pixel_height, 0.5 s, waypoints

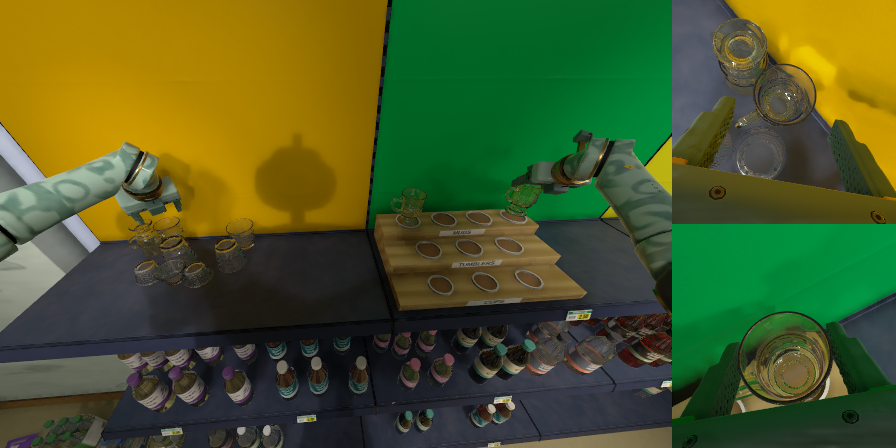R 563 297 587, 17 64 75, 98 0 -22, 67. L -482 343 508, -40 81 42, 73 0 69, 78. Base. Camera 500, 0 60 80, 100 0 0

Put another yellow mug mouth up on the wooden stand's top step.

R526189183499499499490 L164221108499498500500 B500500500
